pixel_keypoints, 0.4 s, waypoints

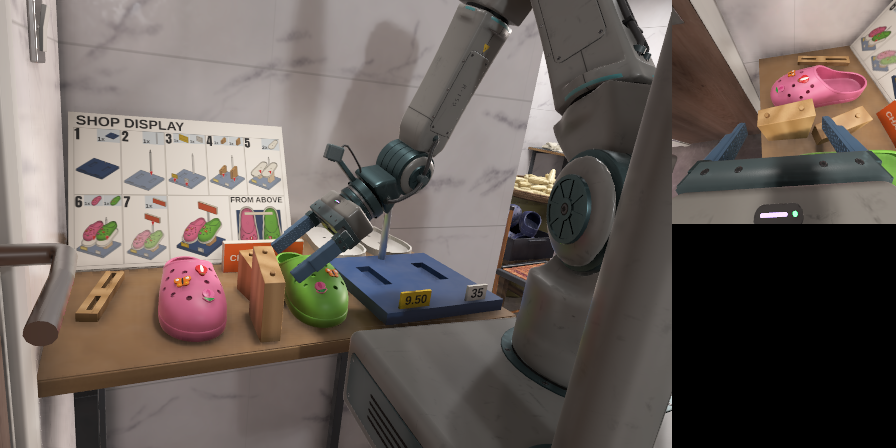R -68 50 707, -78 62 -11, -35 -28 89, 108. Camera 1159, 11 -96 -27

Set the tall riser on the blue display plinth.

R490503495436605494418554494
